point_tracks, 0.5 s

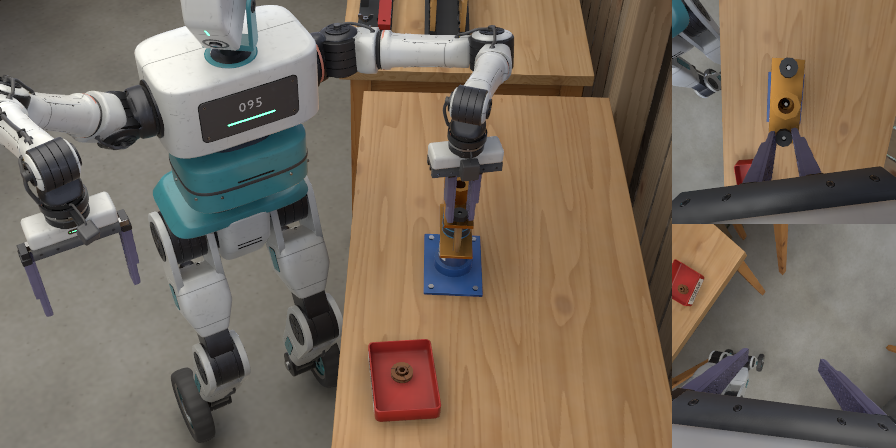R -380 103 1484, 2 71 70, -89 33 -31, 128. L 236 -21 1823, 2 71 70, 99 -11 8, 29. Camera 2301, -2 -71 -70
0: (73.5, 234.8, 1.400)
1: (135.7, 272.5, 1.507)
2: (43.1, 306.2, 1.461)
10: (463.3, 164.8, 1.738)
11: (471.4, 210.8, 1.825)
12: (446.3, 213.6, 1.821)

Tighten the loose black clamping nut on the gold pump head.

0: (73.5, 234.7, 1.400)
1: (135.7, 272.5, 1.507)
2: (43.1, 306.1, 1.462)
10: (463.3, 164.4, 1.738)
11: (475.5, 210.9, 1.823)
12: (442.2, 212.7, 1.821)
